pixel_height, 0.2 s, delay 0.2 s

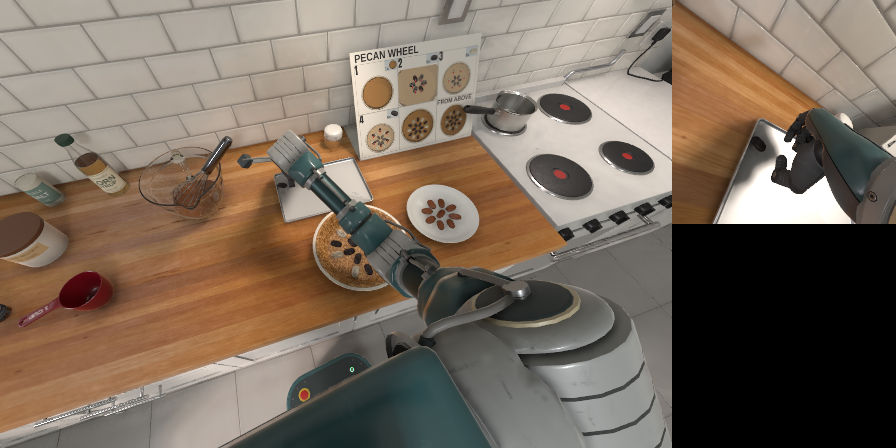R -134 580 519, 0 100 1, -17 -1 98, 11, tips 17 28 106, 17 65 108, 6 43 74, -10 40 66, -21 39 60. Base. Head -24 58. Camera 616, 0 85 52, 100 0 0

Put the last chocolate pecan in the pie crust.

R291178033499501499501t500500500i500500500m500500500r500500500l500500500 B500500500
